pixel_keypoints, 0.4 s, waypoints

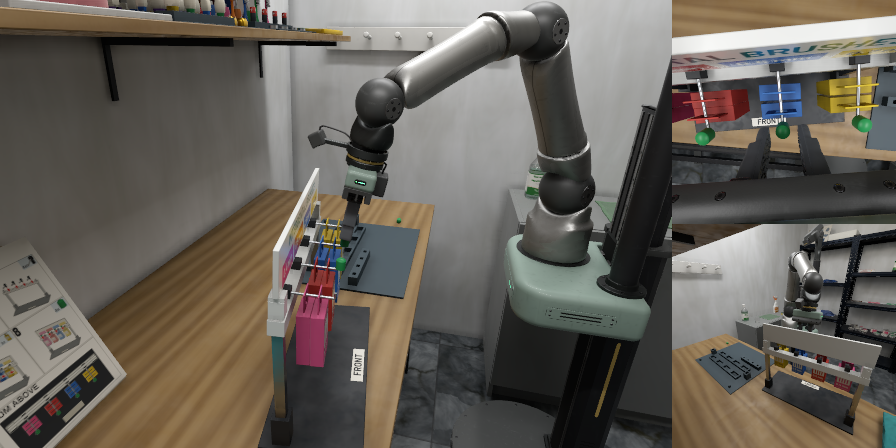R 20 9 776, -22 89 39, 9 -38 92, 28. Base. Camera 573, 1 -92 -38

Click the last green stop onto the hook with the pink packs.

R534391525521491543518471536
